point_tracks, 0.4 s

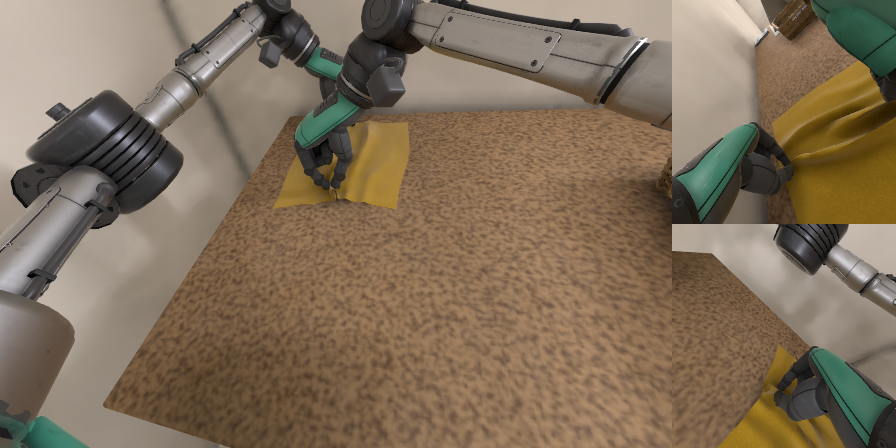R -10 -67 433, 15 67 73, -99 5 15, 0, tips 15 39 123, 17 53 124, 7 45 63, -10 43 56, -22 42 51. L 23 -212 556, 15 59 79, -98 2 17, 0, tips 16 -42 123, 16 -56 124, 7 -45 63, -10 -43 56, -22 -42 51. Base. Head 22 28. Camera 1094, -14 -66 -74
0: (313.5, 107.4, 0.345)
1: (334.9, 180.5, 0.431)
2: (322.6, 181.4, 0.434)
3: (0.015, 0.039, 0.123)
4: (0.017, 0.053, 0.124)
5: (0.007, 0.045, 0.063)
6: (-0.010, 0.043, 0.056)
7: (-0.022, 0.042, 0.051)
10: (337.7, 56.8, 0.461)
11: (341.2, 120.2, 0.558)
12: (350.9, 119.4, 0.554)
13: (0.016, -0.042, 0.123)
14: (0.016, -0.056, 0.124)
15: (0.007, -0.045, 0.063)
16: (-0.010, -0.043, 0.056)
17: (-0.022, -0.042, 0.051)
base: (0.000, 0.000, 0.000)
head: (0.386, 0.488)

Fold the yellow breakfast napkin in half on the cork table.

0: (312.0, 99.8, 0.338)
1: (334.1, 175.9, 0.423)
2: (321.6, 176.6, 0.427)
3: (0.016, 0.045, 0.121)
4: (0.017, 0.048, 0.123)
7: (-0.021, 0.041, 0.051)
10: (337.4, 50.7, 0.453)
11: (341.0, 115.9, 0.550)
12: (350.8, 115.1, 0.546)
13: (0.016, -0.046, 0.122)
14: (0.017, -0.052, 0.123)
15: (0.007, -0.044, 0.063)
head: (0.385, 0.488)
